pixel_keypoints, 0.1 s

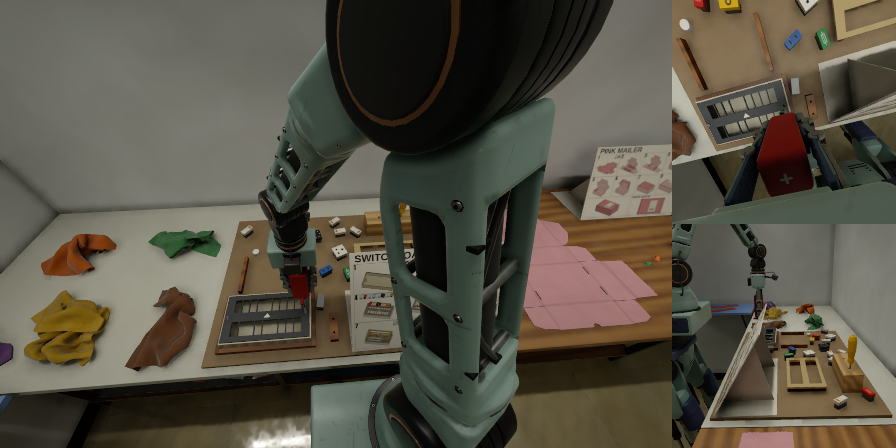R -89 155 636, 0 69 73, 100 -6 5, 41. Base. Camera 780, 0 -69 -73

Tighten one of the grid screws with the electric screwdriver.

R458548514454591512474588510 B500500500
